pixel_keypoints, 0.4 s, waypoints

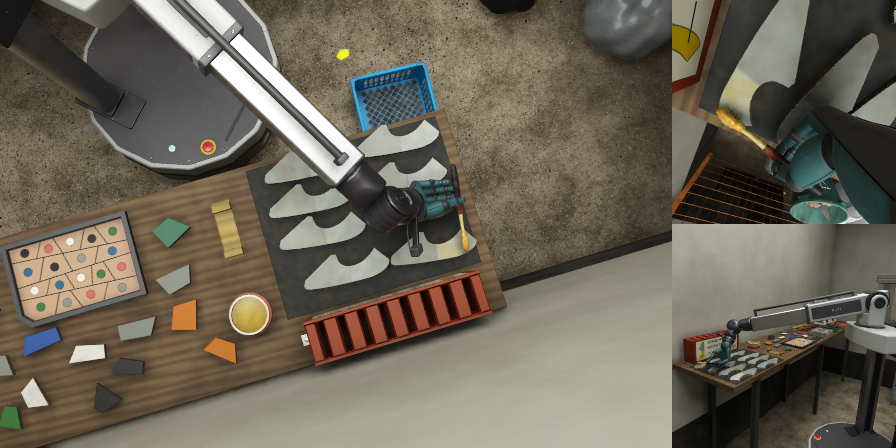R 249 -46 1303, 94 -17 30, -30 -1 95, 6, tips 14 36 122, 20 57 122, 4 56 123, -13 54 120, -28 55 107. Base. Camera 2144, 0 -9 -100

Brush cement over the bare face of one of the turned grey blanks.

R557462501612448504607449499t501518493i500493498m500496498r501496499l500500500 B500500500
